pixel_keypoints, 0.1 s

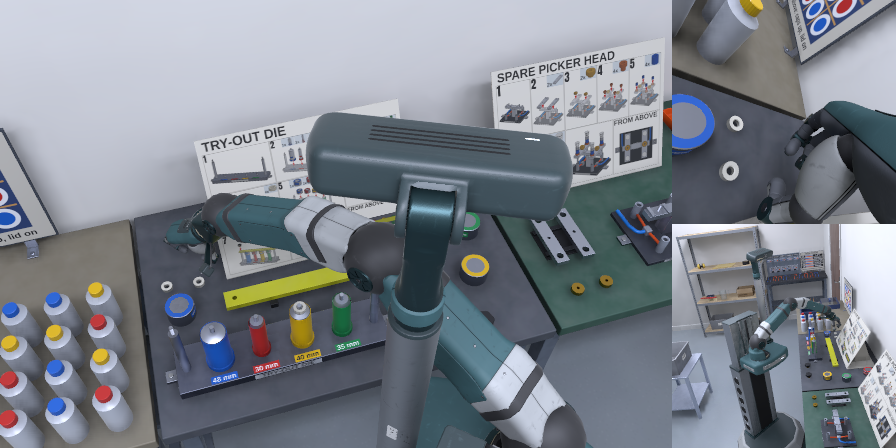R -283 63 1361, 10 49 87, -92 -30 27, 18, tips 17 24 106, 17 70 108, 6 43 74. Base. Camera 1166, -1 -63 -77

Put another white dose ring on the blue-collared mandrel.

R321522507347566507333560505t500500500i500500500m500500500 B500500500
